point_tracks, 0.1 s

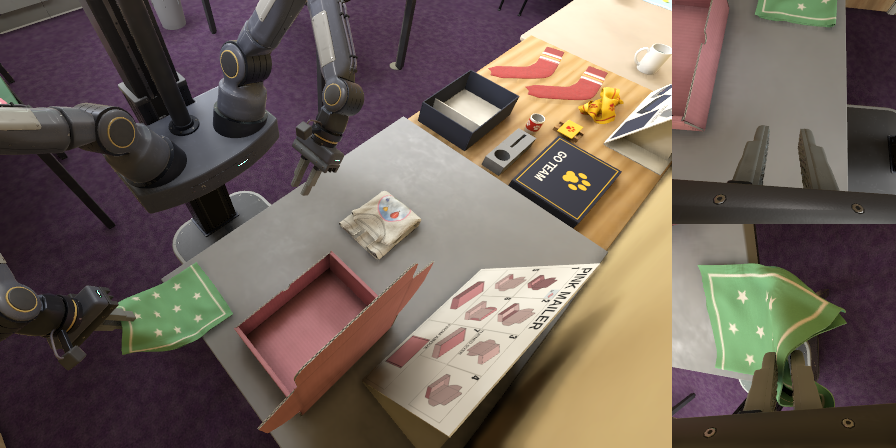R -432 197 726, 26 30 92, -68 73 -5, 11. L -82 -90 840, -44 78 45, -69 -61 39, 26. Base. Camera 832, 2 -55 -83
0: (67.9, 315.8, 0.616)
1: (129.1, 313.5, 0.727)
2: (118.2, 324.9, 0.725)
10: (321.7, 140.4, 0.786)
11: (294.0, 179.6, 0.849)
12: (306.6, 190.7, 0.831)
base: (0.000, 0.000, 0.000)

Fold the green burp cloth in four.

0: (71.6, 311.8, 0.616)
1: (129.4, 313.4, 0.727)
2: (119.8, 322.8, 0.725)
10: (321.6, 140.5, 0.786)
11: (294.0, 179.7, 0.849)
12: (306.6, 190.8, 0.831)
